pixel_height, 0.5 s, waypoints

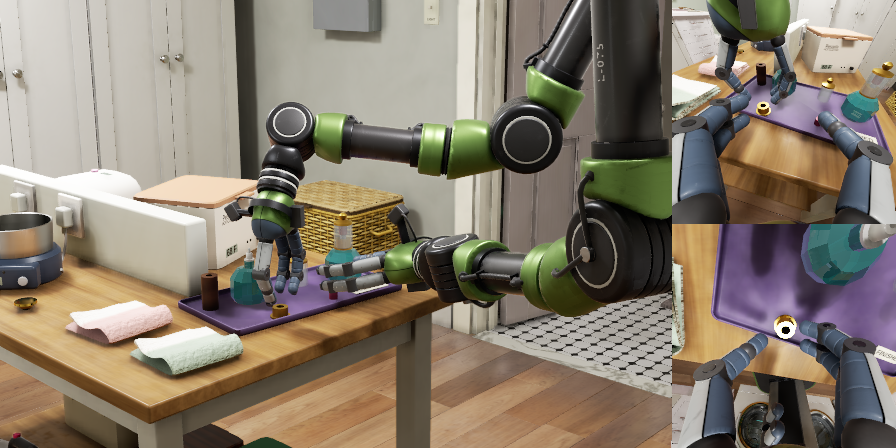R -93 482 1440, 2 100 3, 40 -4 92, 35, tips 0 -27 146, 12 25 147, -12 25 147. L 8 448 1426, -82 24 52, 53 0 85, 77, tips 0 47 145, 12 -46 147, -12 -46 147. Base. Camera 532, 0 26 97, 100 1 0

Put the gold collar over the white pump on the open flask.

R278297035500500500501t500501500i500500500m500500500 L345268084500500500501t500501500 B500500500
